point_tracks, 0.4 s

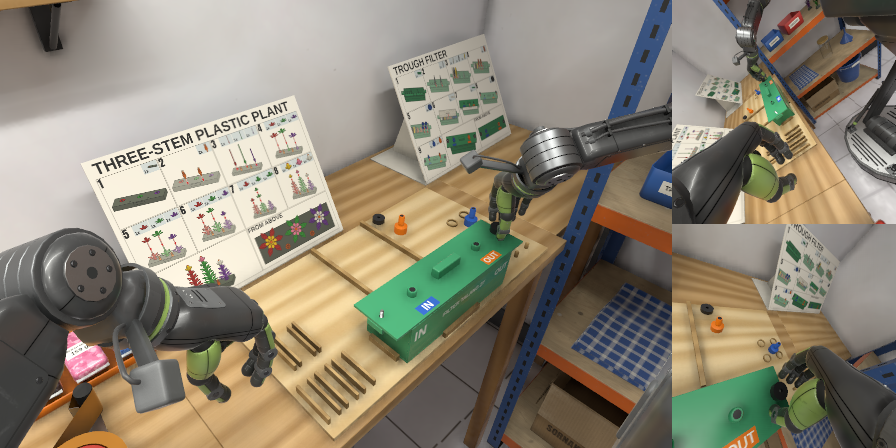R 295 0 836, 0 80 60, 15 -59 79, 39, tips 15 20 124, 21 74 125, 4 74 125, -13 74 122, -28 76 109. L -101 162 474, 1 81 59, -73 41 -54, 20, tips 15 -30 124, 24 -64 126, 6 -65 126, -10 -40 66, -21 -39 60. Base. Camera 614, 0 -80 -60
0: (513.1, 165.2, 0.764)
1: (499.9, 232.9, 0.812)
2: (495.5, 213.6, 0.859)
3: (0.015, 0.020, 0.124)
4: (0.021, 0.074, 0.125)
5: (0.004, 0.074, 0.125)
6: (-0.013, 0.074, 0.122)
7: (-0.028, 0.076, 0.109)
10: (218.7, 297.1, 0.403)
11: (220.1, 391.3, 0.464)
12: (252.8, 368.6, 0.485)
13: (0.015, -0.030, 0.124)
14: (0.024, -0.064, 0.126)
15: (0.006, -0.065, 0.126)
16: (-0.010, -0.040, 0.066)
17: (-0.021, -0.039, 0.060)
base: (0.000, 0.000, 0.000)

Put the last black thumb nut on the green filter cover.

0: (473.1, 149.8, 0.792)
1: (466.3, 216.4, 0.840)
2: (457.6, 198.2, 0.888)
4: (0.021, 0.075, 0.125)
5: (0.004, 0.075, 0.125)
7: (-0.028, 0.077, 0.109)
10: (218.7, 297.1, 0.403)
11: (220.2, 391.4, 0.463)
12: (252.9, 368.7, 0.485)
13: (0.015, -0.029, 0.124)
14: (0.024, -0.063, 0.126)
